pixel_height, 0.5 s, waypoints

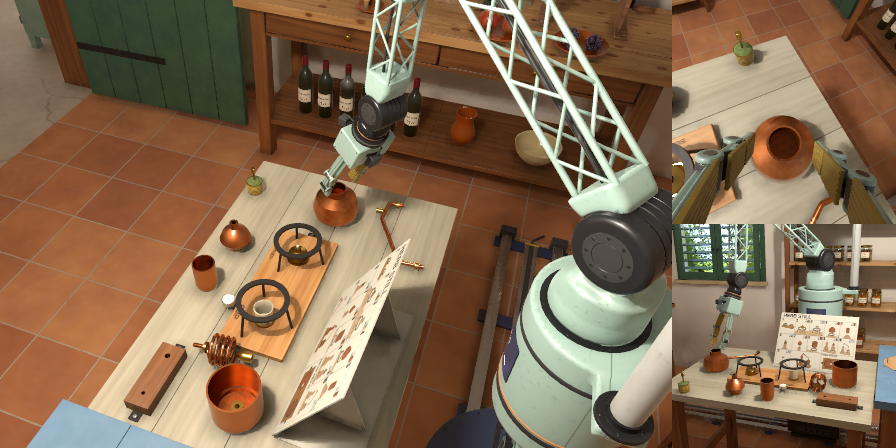R 44 1050 1247, -25 91 32, 79 0 61, 86. Camera 1195, 2 70 72, 100 -3 0

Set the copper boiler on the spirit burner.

R337185117
